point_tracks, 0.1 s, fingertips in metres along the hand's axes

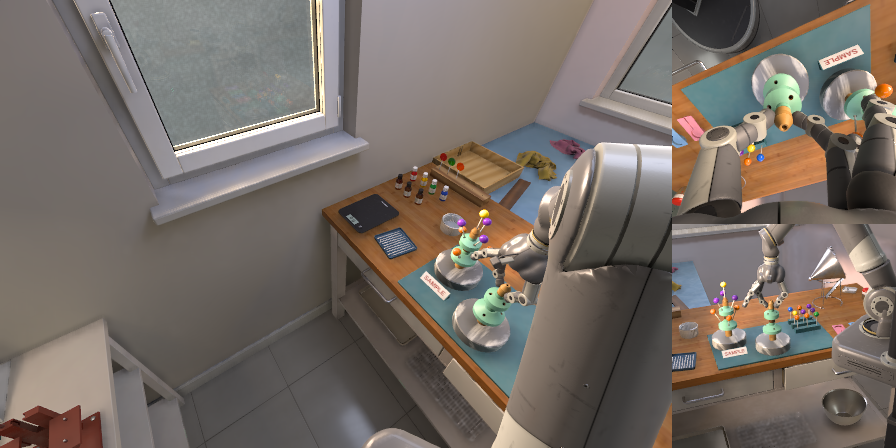R 436 164 759, -1 68 73, -16 -72 67, 20, tips 0 -24 176, 30 106 170, 0 19 178, -30 105 171. Base. Camera 872, 0 -71 -70
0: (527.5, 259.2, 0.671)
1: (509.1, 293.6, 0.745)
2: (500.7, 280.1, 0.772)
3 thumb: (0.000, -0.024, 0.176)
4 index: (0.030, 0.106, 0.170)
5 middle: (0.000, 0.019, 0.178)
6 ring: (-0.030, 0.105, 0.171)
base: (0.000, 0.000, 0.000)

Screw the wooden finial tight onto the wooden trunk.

0: (526.6, 259.4, 0.670)
1: (505.6, 291.3, 0.750)
2: (504.5, 282.9, 0.766)
3 thumb: (0.000, -0.014, 0.173)
4 index: (0.030, 0.098, 0.175)
5 middle: (0.000, 0.006, 0.173)
6 ring: (-0.030, 0.098, 0.174)
